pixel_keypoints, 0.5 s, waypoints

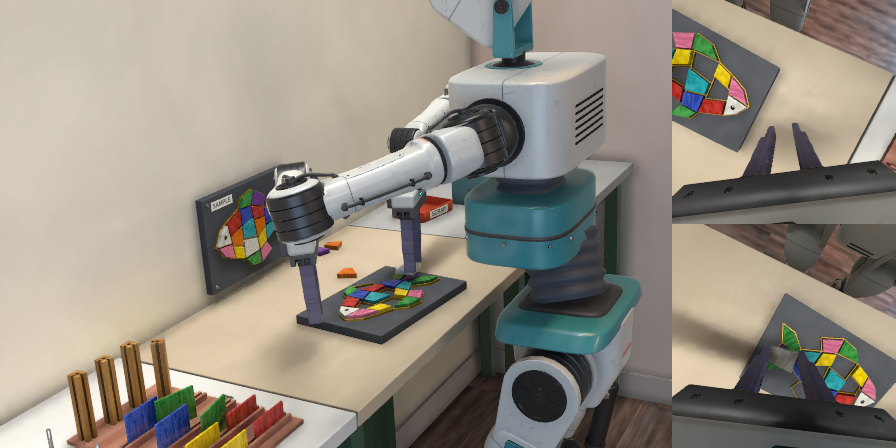R 163 80 1990, 7 95 30, -28 31 -91, 50. L -39 166 1749, 15 94 30, -2 31 -95, 31. Base. Camera 751, -8 -95 -30

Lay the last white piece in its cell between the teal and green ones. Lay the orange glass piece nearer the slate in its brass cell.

R558496454566572453556588456 L449551479465647484445637476 B500500500
